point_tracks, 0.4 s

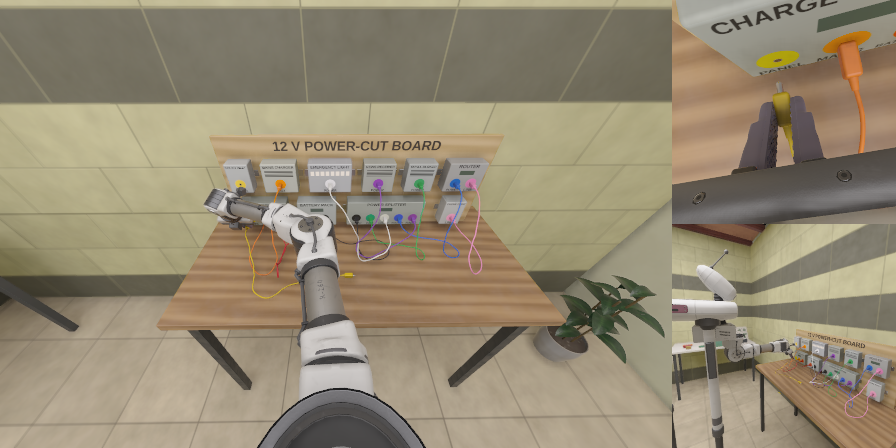R -346 4 873, -1 30 95, 100 0 1, 13. Base. Camera 1443, 0 -76 -65
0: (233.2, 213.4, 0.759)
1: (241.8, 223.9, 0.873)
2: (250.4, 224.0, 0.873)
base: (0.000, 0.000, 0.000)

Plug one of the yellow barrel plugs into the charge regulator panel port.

0: (235.8, 210.4, 0.770)
1: (245.6, 221.5, 0.884)
2: (250.8, 221.5, 0.885)
